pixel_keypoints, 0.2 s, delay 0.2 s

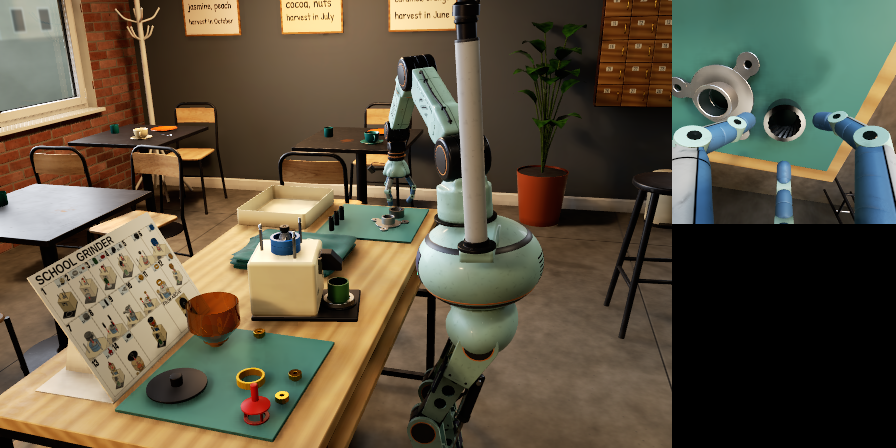R 221 -90 2267, 4 95 32, 57 -29 77, 71, tips 0 -43 146, 38 22 146, -38 22 146. Base. Camera 738, -3 -94 -33

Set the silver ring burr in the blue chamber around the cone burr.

R559424503552477502566466505t500500500i500500500m499500500
